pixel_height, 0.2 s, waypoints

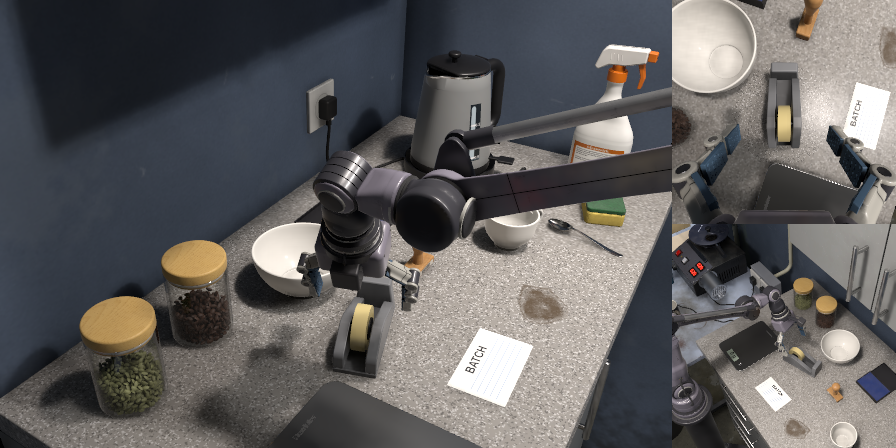R 33 538 685, 11 91 39, 97 0 -25, 106. Camera 636, 0 53 85, 100 0 0

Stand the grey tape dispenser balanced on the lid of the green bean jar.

R361299091502498499500
